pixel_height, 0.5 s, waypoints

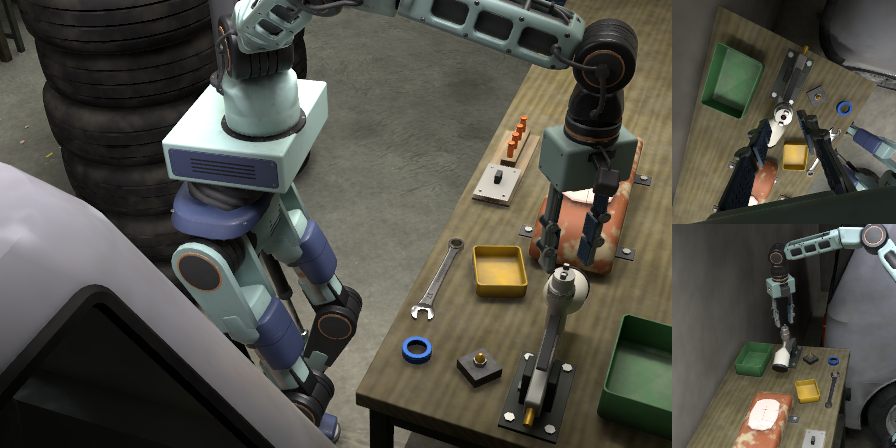R 284 670 797, -1 100 -1, -97 -1 -25, 44. Base. Camera 899, -2 61 79, 100 4 0

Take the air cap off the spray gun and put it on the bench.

R566255222500500500500 B500500500
